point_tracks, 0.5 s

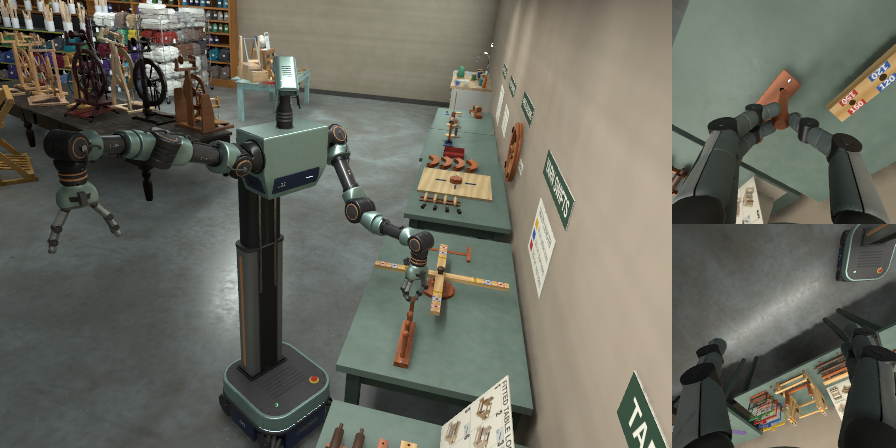R -617 35 1178, -5 90 44, 70 -28 66, 126, tips 0 -75 146, 12 74 147, -12 74 147. L 292 276 1804, -5 90 43, 92 -13 37, 9, tips 0 13 144, 12 -11 146, -12 -16 146. Base. Camera 1170, 5 -90 -43
0: (75.5, 191.9, 1.126)
1: (52.1, 246.3, 1.130)
2: (114.2, 228.7, 1.226)
3: (0.000, -0.075, 0.146)
4: (0.012, 0.074, 0.147)
5: (-0.012, 0.074, 0.147)
10: (416.3, 268.9, 1.752)
11: (415.8, 295.5, 1.809)
12: (409.2, 297.0, 1.798)
13: (0.000, 0.013, 0.144)
14: (0.012, -0.011, 0.146)
15: (-0.012, -0.016, 0.146)
base: (0.000, 0.000, 0.000)

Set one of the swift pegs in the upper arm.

0: (75.6, 191.7, 1.126)
1: (52.2, 246.0, 1.130)
2: (114.3, 228.4, 1.226)
10: (424.7, 248.3, 1.816)
11: (422.8, 274.8, 1.871)
12: (418.4, 275.6, 1.864)
13: (0.000, -0.015, 0.129)
14: (0.012, 0.010, 0.135)
15: (-0.012, 0.009, 0.135)
